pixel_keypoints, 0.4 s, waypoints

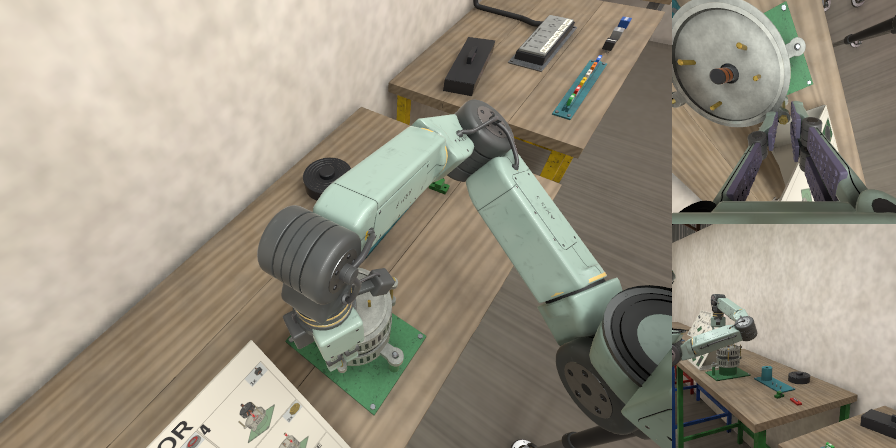R 1 174 518, 10 60 79, 46 68 -57, 16. Base. Camera 700, -10 -60 -79

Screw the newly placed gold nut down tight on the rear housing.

R490631506491667506509699505 B500500500
